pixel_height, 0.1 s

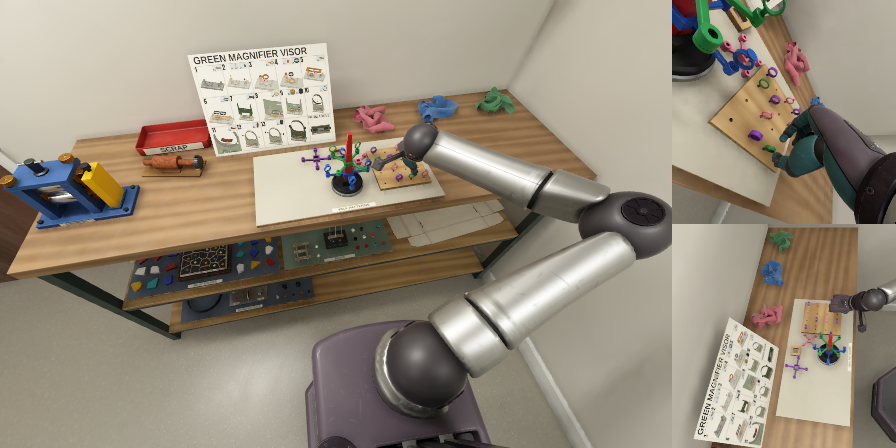R 227 572 606, 40 91 9, -21 -1 98, 10, tips 15 29 124, 15 64 126, 6 43 74, -10 40 66, -21 39 60. Base. Camera 642, 0 82 57, 100 0 0

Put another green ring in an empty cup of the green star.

R411172050500500500501i500500500m500500499r500501499l499500500 B500500500
